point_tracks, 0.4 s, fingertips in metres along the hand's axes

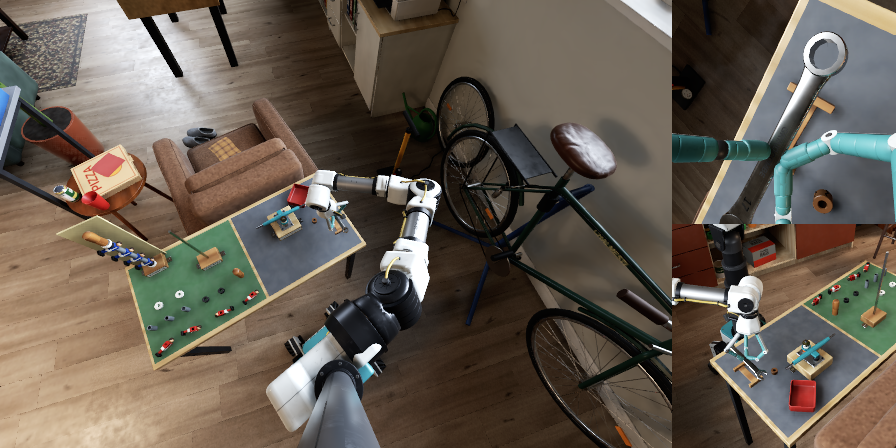R -8 -27 1221, 20 22 95, -85 53 5, 6, tips 0 -19 168, 3 2 166, -5 2 167. Camera 1166, 0 -42 -91
0: (327.5, 210.2, 1.106)
1: (335.7, 215.7, 1.220)
2: (330.9, 218.6, 1.222)
3 thumb: (0.000, -0.019, 0.168)
4 index: (0.003, 0.002, 0.166)
5 middle: (-0.005, 0.002, 0.167)

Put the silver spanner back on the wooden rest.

0: (328.6, 215.0, 1.153)
1: (336.6, 219.7, 1.267)
2: (331.6, 222.8, 1.268)
3 thumb: (0.000, -0.001, 0.157)
4 index: (-0.013, -0.008, 0.154)
5 middle: (0.014, -0.008, 0.154)
